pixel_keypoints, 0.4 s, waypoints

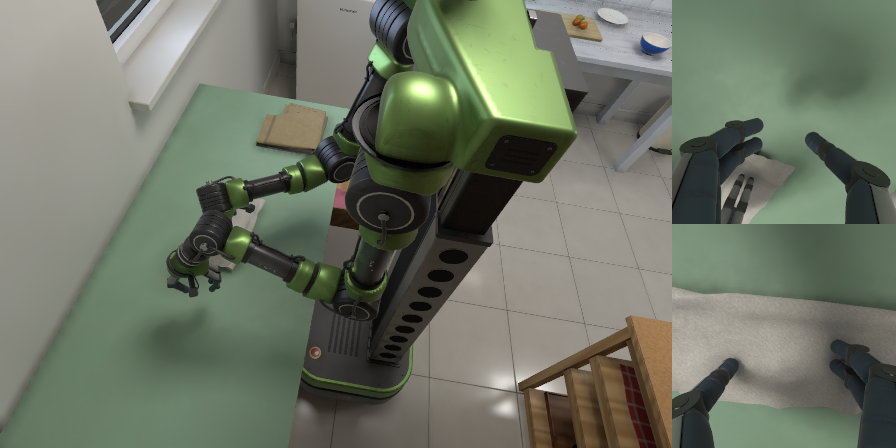R -326 9 1220, -10 57 81, -4 81 -58, 100, tips 0 -59 146, 12 58 147, -12 58 146. L -347 157 1002, -8 56 82, -96 17 -21, 46, tips 0 32 146, 12 -31 146, -12 -31 146. Base. Camera 1190, 9 -57 -82

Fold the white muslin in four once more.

R388469501396480502392530499t500500500i500500500m500500500 L352557500347595500377587501t500500500i500500500m500500500 B500500500
